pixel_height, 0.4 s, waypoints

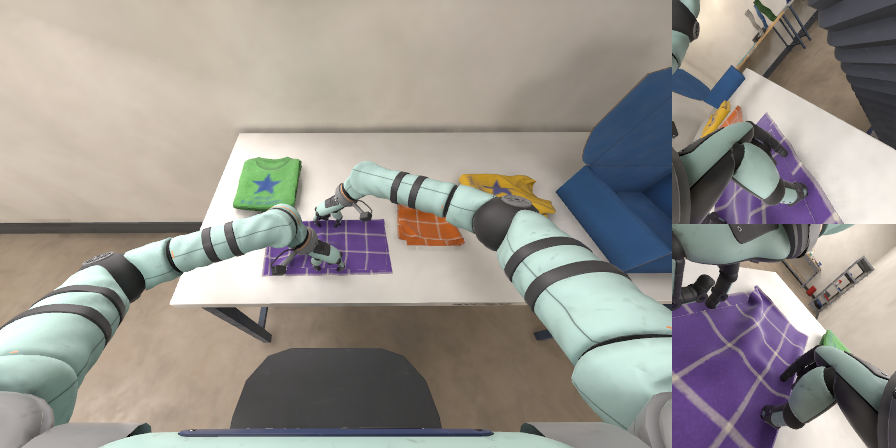R -25 553 387, 0 100 0, -100 0 0, 24, tips 13 14 104, 12 65 105, 6 36 62. L -19 553 247, 0 100 0, -100 0 4, 26, tips 12 -13 104, 12 -65 105, 5 -36 62. Base. Head 0 48. Camera 565, 0 82 58, 100 0 0

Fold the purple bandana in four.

R327224011500500500492t500505500i501493500m500500500 L328268010500500500492t500495500i500507500m500500500 B500500500
